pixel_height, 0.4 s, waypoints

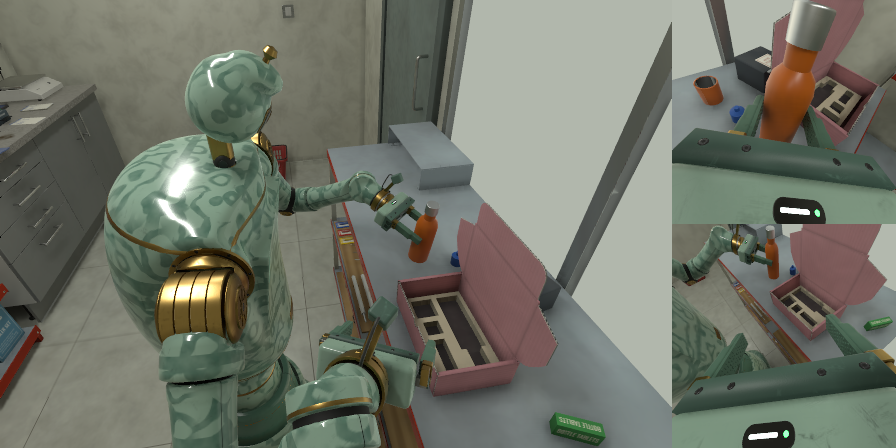R 57 442 321, 35 52 78, 93 -8 -36, 110. L 206 586 748, 72 33 -61, -66 6 -75, 53. Base. Camera 722, -2 59 81, 100 4 0

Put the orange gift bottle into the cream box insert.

R386338281 L429236163539519524490 B500500500
